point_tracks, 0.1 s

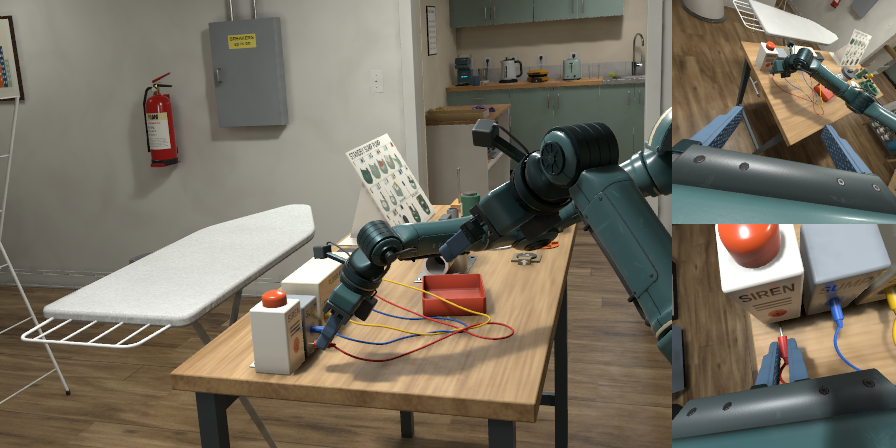R -19 203 1394, -44 82 36, 32 -24 92, 12. L 185 8 992, -30 38 88, 78 -42 45, 110. Base. Camera 1415, -7 -97 -22
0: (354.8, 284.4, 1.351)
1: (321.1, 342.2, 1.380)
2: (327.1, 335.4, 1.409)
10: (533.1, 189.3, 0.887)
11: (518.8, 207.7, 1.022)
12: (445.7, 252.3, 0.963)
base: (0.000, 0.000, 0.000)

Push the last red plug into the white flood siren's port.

0: (347.3, 286.1, 1.356)
1: (314.5, 342.0, 1.390)
2: (318.3, 337.8, 1.409)
10: (533.2, 189.2, 0.887)
11: (518.9, 207.5, 1.022)
12: (445.8, 252.2, 0.963)
